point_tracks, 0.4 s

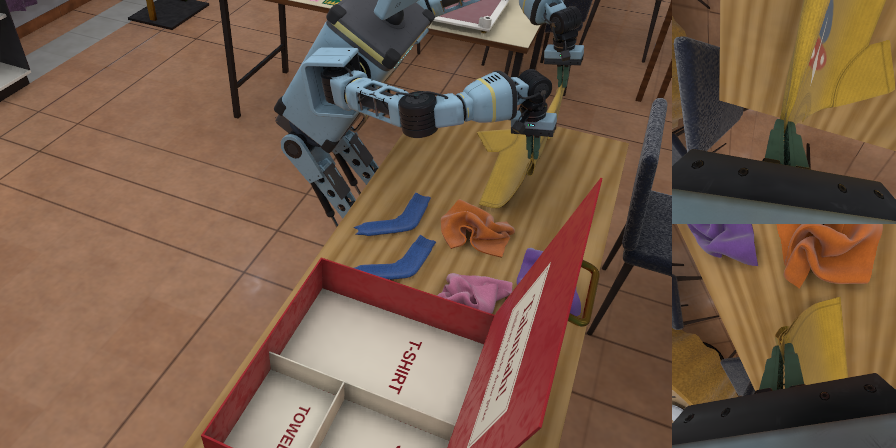R 548 -195 1769, 18 77 61, -88 -15 45, 4. L 734 -456 2059, 17 78 60, -88 -15 45, 4. Base. Camera 2056, 0 -74 -67
0: (532.6, 115.0, 1.696)
1: (536.7, 153.3, 1.763)
2: (527.8, 152.4, 1.774)
10: (563.2, 46.9, 1.987)
11: (557.9, 81.8, 2.064)
12: (565.5, 82.2, 2.054)
base: (0.000, 0.000, 0.000)

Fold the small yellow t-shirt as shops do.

0: (538.8, 96.9, 1.657)
1: (548.4, 136.6, 1.716)
2: (539.4, 136.8, 1.729)
10: (569.2, 30.3, 1.947)
11: (569.1, 66.8, 2.017)
12: (575.7, 66.3, 2.007)
